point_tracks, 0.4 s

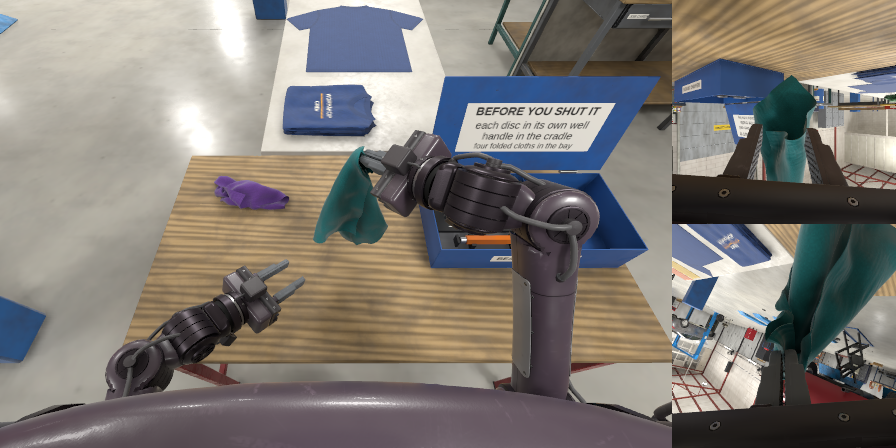R 57 -107 510, -52 -38 77, -59 81 0, 2. L -92 102 624, 66 -36 66, -68 -65 33, 40. Base. Head 0 56. Camera 749, 0 -56 -83
0: (422.4, 177.5, 0.418)
1: (373.1, 152.9, 0.510)
2: (365.3, 163.6, 0.510)
10: (238.4, 305.0, 0.545)
11: (280.4, 263.0, 0.634)
12: (299.3, 283.9, 0.614)
base: (0.000, 0.000, 0.000)
head: (-0.001, 0.979)

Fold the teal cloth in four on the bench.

0: (422.6, 177.7, 0.418)
1: (373.4, 152.6, 0.510)
2: (365.1, 164.1, 0.510)
